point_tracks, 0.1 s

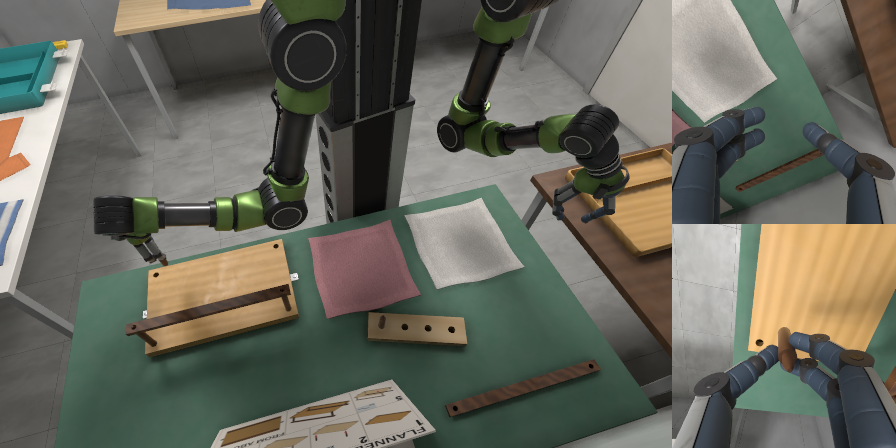R -465 76 968, 7 62 78, 52 65 -56, 2, tips 0 -11 145, 12 13 147, -12 3 145. L 551 -22 867, 4 60 80, 93 27 -25, 36, tips 0 27 145, 12 -26 147, -12 -26 146. Base. Camera 1773, -4 -60 -80
0: (131.7, 223.7, 0.874)
1: (153.9, 249.3, 0.974)
2: (156.0, 255.4, 0.961)
3: (0.000, -0.011, 0.145)
4: (0.012, 0.013, 0.147)
5: (-0.012, 0.003, 0.145)
10: (600.2, 177.5, 0.771)
11: (586.3, 216.6, 0.860)
12: (560.0, 210.3, 0.874)
13: (0.000, 0.027, 0.145)
14: (0.012, -0.026, 0.147)
15: (-0.012, -0.026, 0.146)
base: (0.000, 0.000, 0.000)

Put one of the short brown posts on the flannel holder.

0: (114.2, 226.6, 0.905)
1: (137.9, 251.0, 1.005)
2: (137.9, 256.9, 0.993)
3: (0.000, -0.005, 0.142)
4: (0.012, 0.002, 0.142)
5: (-0.012, 0.004, 0.145)
10: (600.1, 177.5, 0.771)
11: (586.1, 216.6, 0.860)
12: (559.8, 210.3, 0.874)
14: (0.012, -0.026, 0.146)
